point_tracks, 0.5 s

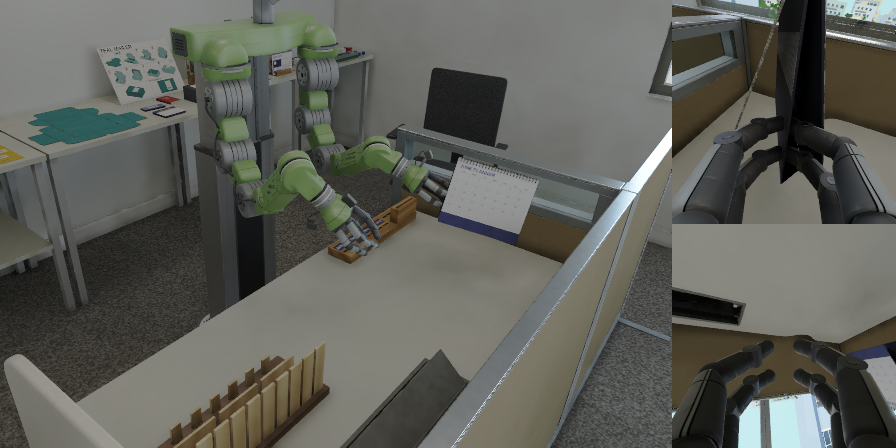R 81 46 1345, 68 67 30, 18 -55 81, 20, tips 18 -18 147, 18 18 147, -18 18 147, -18 -18 147. L 329 -72 1600, 83 55 -6, -31 37 -88, 0, tips 18 5 145, 18 -5 145, -18 -6 145, -18 4 145. Base. Camera 939, 4 -87 -48
0: (334.7, 208.7, 1.309)
1: (367.1, 246.6, 1.329)
2: (369.3, 237.2, 1.361)
3: (0.018, -0.018, 0.147)
4: (0.018, 0.018, 0.147)
5: (-0.018, 0.018, 0.147)
6: (-0.018, -0.018, 0.147)
10: (413.5, 175.6, 1.607)
11: (447.8, 199.4, 1.591)
12: (448.7, 197.1, 1.609)
13: (0.018, 0.005, 0.145)
14: (0.018, -0.005, 0.145)
15: (-0.018, -0.006, 0.145)
16: (-0.018, 0.004, 0.145)
base: (0.000, 0.000, 0.000)

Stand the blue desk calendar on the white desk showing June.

0: (331.2, 208.4, 1.304)
1: (363.3, 247.3, 1.321)
2: (364.2, 239.2, 1.356)
4: (0.018, 0.018, 0.146)
5: (-0.018, 0.018, 0.146)
10: (413.4, 175.6, 1.607)
11: (447.8, 199.2, 1.591)
12: (448.7, 196.9, 1.608)
13: (0.019, -0.023, 0.124)
14: (0.018, 0.021, 0.131)
15: (-0.019, 0.025, 0.125)
16: (-0.019, -0.033, 0.116)
